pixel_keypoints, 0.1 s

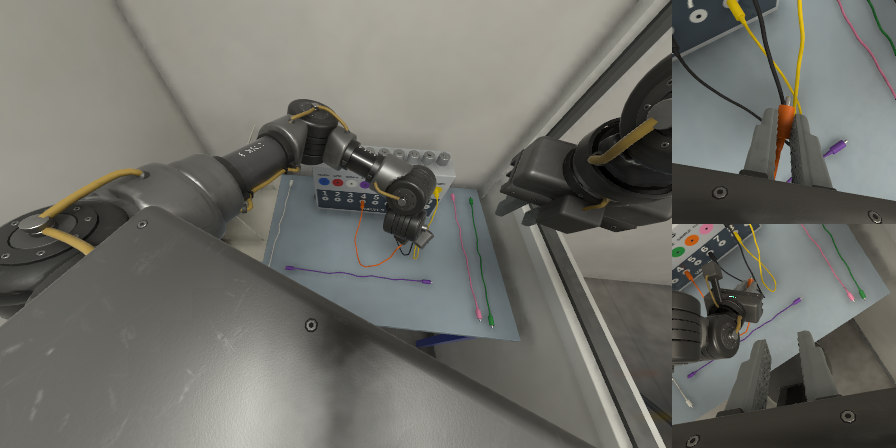R 255 -16 313, 16 23 96, 88 40 -25, 25. L 233 26 670, 41 15 90, 66 63 -41, 13. Base. Head 28 58. Camera 1610, 0 -53 -85

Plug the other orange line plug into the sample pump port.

R763423500 L568474526571485537563480527 E500499
